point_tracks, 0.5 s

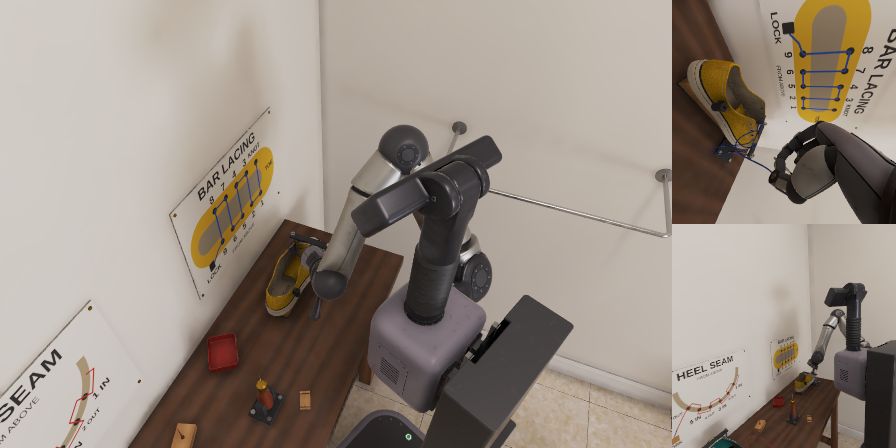R -31 97 1137, 34 15 93, -74 -57 36, 0, tips 14 33 90, 16 43 92, 6 38 52, -8 37 46. Base. Camera 1098, 0 -69 -73
0: (301.6, 259.5, 1.026)
1: (325.1, 266.0, 1.134)
2: (319.0, 260.9, 1.141)
3: (0.014, 0.033, 0.090)
4: (0.016, 0.043, 0.092)
5: (0.006, 0.038, 0.052)
6: (-0.008, 0.037, 0.046)
base: (0.000, 0.000, 0.000)

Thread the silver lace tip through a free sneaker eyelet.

0: (304.3, 267.9, 1.085)
1: (328.5, 283.8, 1.181)
2: (321.2, 283.5, 1.189)
3: (0.015, 0.043, 0.085)
4: (0.019, 0.030, 0.082)
